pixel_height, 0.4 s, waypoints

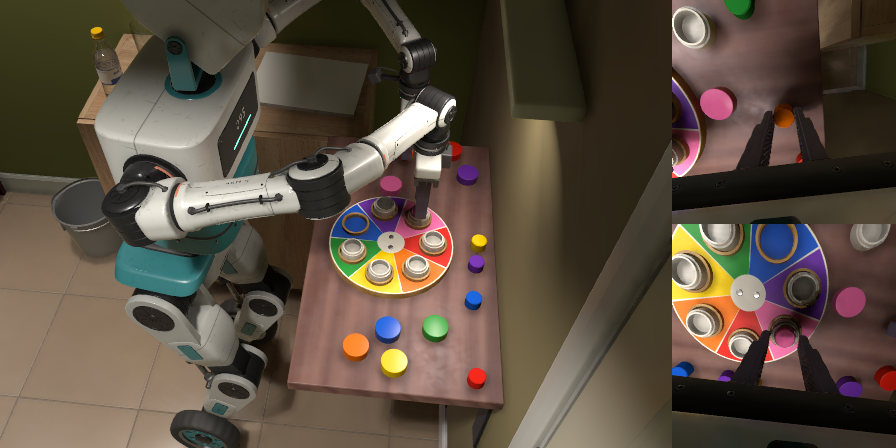R 176 1023 907, 0 100 -1, 12 0 99, 42. L 163 1056 1107, 0 100 0, 11 0 99, 30. Base. Camera 1094, 0 77 64, 100 0 0

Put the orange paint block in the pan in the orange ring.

R431215111500505497507 L409158072500500500492 B500500500
